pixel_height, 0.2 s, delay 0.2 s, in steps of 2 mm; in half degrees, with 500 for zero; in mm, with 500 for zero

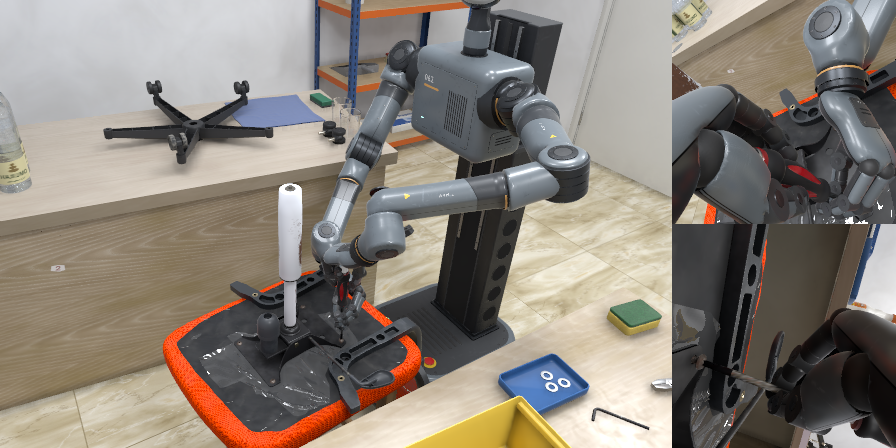R 35 888 962, -32 51 -80, 93 0 -37, 0, tips 17 44 123, 24 53 125, 6 47 125, -12 46 120. L 40 757 949, 1 100 9, 78 5 -62, 21, tips 19 -28 123, 25 -66 124, 6 -66 123, -13 -42 57. Camera 1584, 2 54 84, 100 -3 0

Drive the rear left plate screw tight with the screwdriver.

R339321348500500500500t501513495i499489496m500496498r500500500 L342281414502602509485t496489497i499506498m500505498r500500500
